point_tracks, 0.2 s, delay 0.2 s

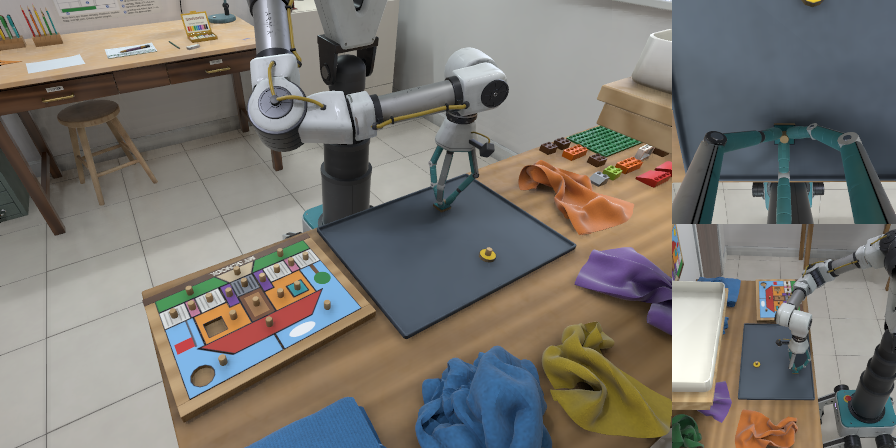R 249 -54 914, 1 77 64, -100 0 1, 8, tips 0 -10 199, 9 5 199, -9 5 199. Base. Camera 1288, -1 -77 -64
0: (452.1, 153.9, 0.838)
1: (448.7, 199.6, 0.914)
2: (436.6, 199.6, 0.914)
3: (0.000, -0.010, 0.199)
4: (0.009, 0.005, 0.199)
5: (-0.009, 0.005, 0.199)
base: (0.000, 0.000, 0.000)

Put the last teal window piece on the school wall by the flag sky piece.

0: (452.8, 147.4, 0.827)
1: (448.5, 194.2, 0.903)
2: (438.0, 194.2, 0.904)
3: (0.000, 0.004, 0.193)
4: (-0.009, -0.006, 0.191)
5: (0.009, -0.005, 0.191)
